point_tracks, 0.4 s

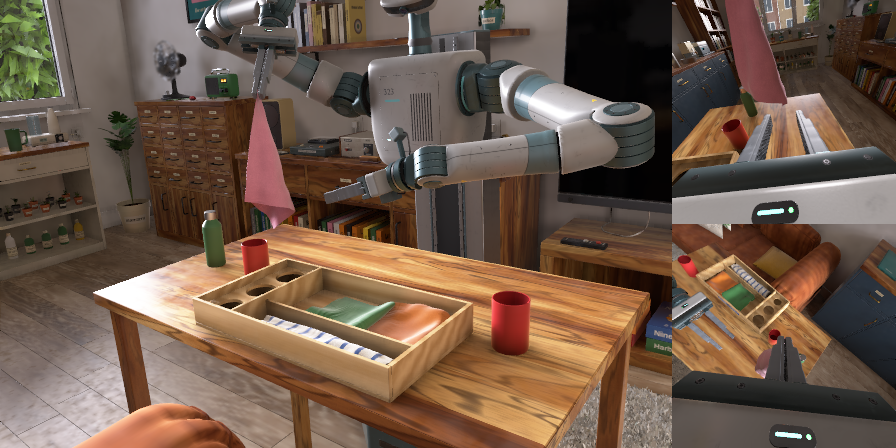R -174 -297 1266, -13 93 -34, -99 -10 11, 2. L 4 -66 1269, -71 18 68, 63 -25 73, 45. Base. Camera 460, -6 -96 -28
0: (266.9, 47.4, 1.307)
1: (262.6, 91.5, 1.265)
2: (253.1, 90.8, 1.267)
10: (377.6, 181.7, 1.187)
11: (345.9, 190.9, 1.292)
12: (327.7, 197.0, 1.245)
base: (0.000, 0.000, 0.000)

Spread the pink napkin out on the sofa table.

0: (266.9, 47.3, 1.307)
1: (262.8, 91.5, 1.265)
2: (253.0, 90.7, 1.267)
10: (377.5, 181.8, 1.187)
11: (345.8, 190.9, 1.292)
12: (327.6, 197.0, 1.245)
